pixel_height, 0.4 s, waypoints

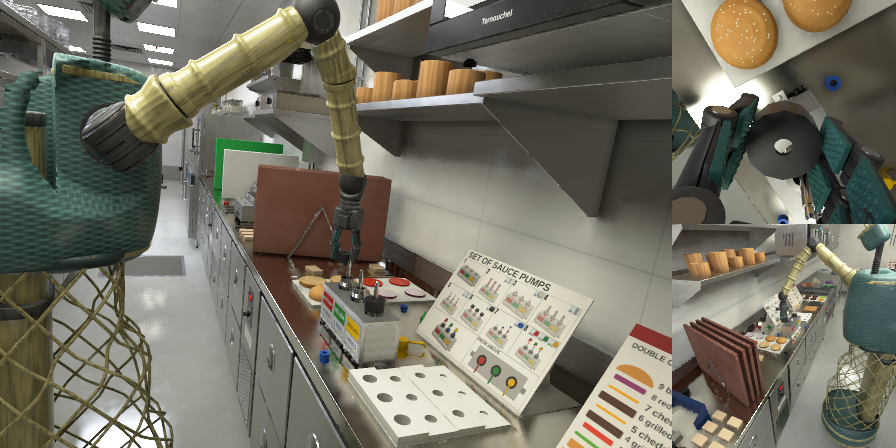R 64 345 1327, 0 100 1, 92 1 -39, 52. Base. Camera 544, 2 19 98, 99 -11 0

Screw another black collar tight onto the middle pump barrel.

R348246230500418499487 B500500500
